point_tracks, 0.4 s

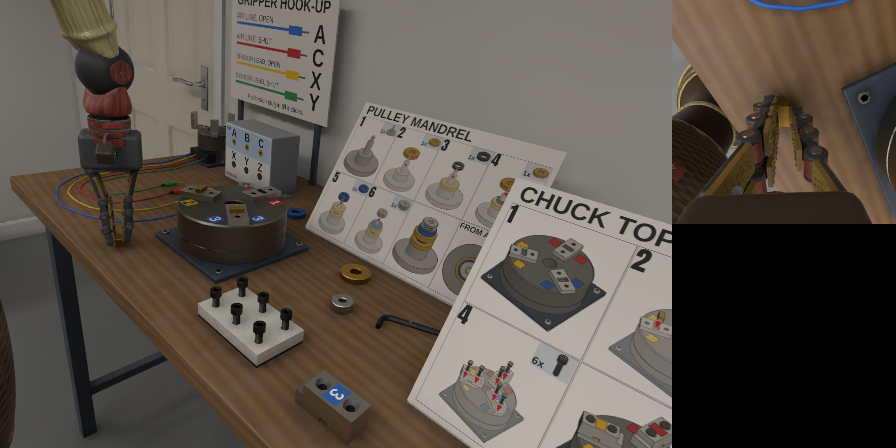R -390 12 799, -12 91 39, 92 -4 38, 11. Camera 408, 11 -91 -41
0: (112.3, 165.5, 0.752)
1: (107.9, 230.3, 0.793)
2: (127.2, 229.4, 0.805)

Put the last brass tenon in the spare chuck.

0: (115.0, 124.2, 0.727)
1: (114.0, 193.2, 0.770)
2: (127.0, 192.9, 0.778)
